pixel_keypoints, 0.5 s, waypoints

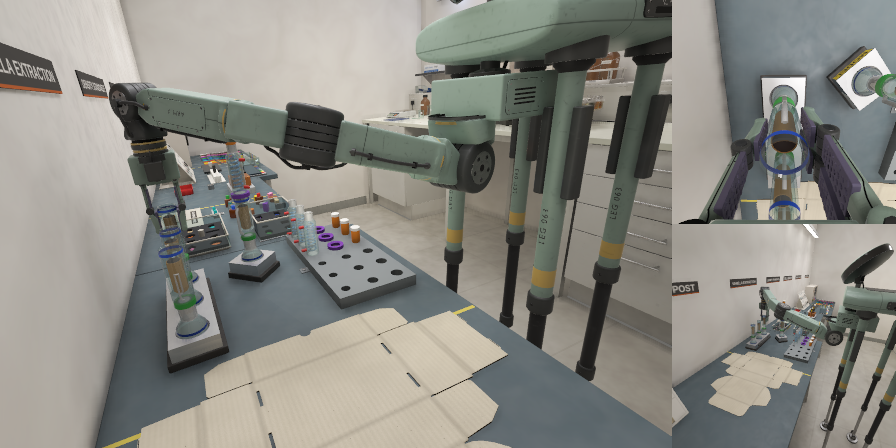R -356 -3 746, 9 93 35, 90 -22 37, 35. Base. Camera 1200, -8 -93 -36

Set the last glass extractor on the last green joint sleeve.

R321422506324507507348500504 B500500500
